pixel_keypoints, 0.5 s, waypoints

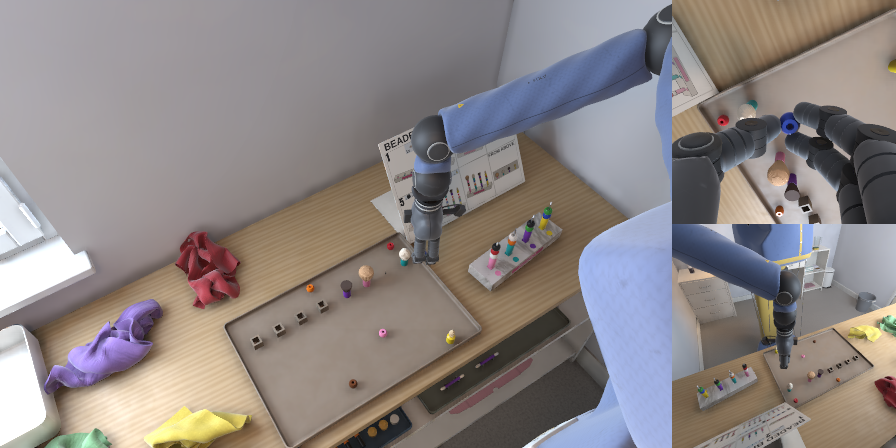R 206 60 1339, 5 58 81, 4 81 -58, 6, tips 0 -14 177, 15 18 178, -15 12 178. Base. Camera 1258, -6 -61 -79

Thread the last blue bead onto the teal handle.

R640463497631504495634514499t500505498i500494498m500498499 B500500500
